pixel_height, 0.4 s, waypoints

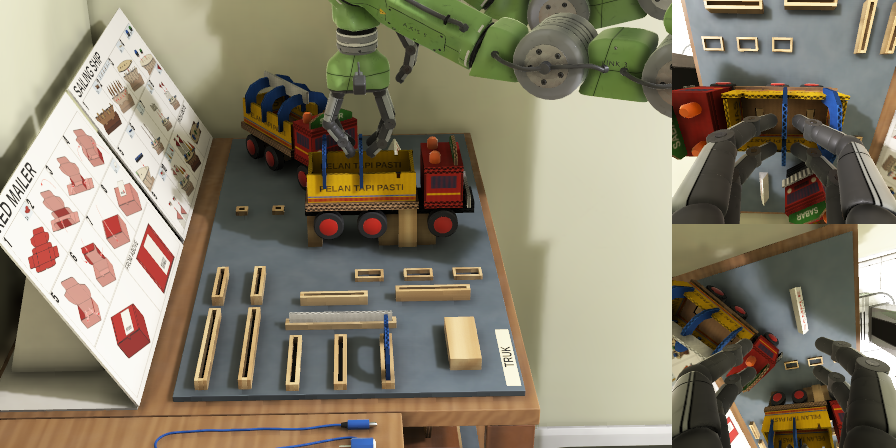R 53 635 1812, -9 100 0, 97 8 -22, 70, tips 19 -43 147, 18 43 147, -18 43 146, -18 -42 147. L 19 664 1556, 2 100 0, -100 2 2, 15, tips 19 16 146, 18 -15 146, -18 -16 146, -18 16 146. Base. Camera 833, -1 46 89, 100 3 0

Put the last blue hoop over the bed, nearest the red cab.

R376067199500500500501t500500500i500500500m500500500r500500500 L360131190500500500502t500500500i500498500m500499500r500501500 B500500500
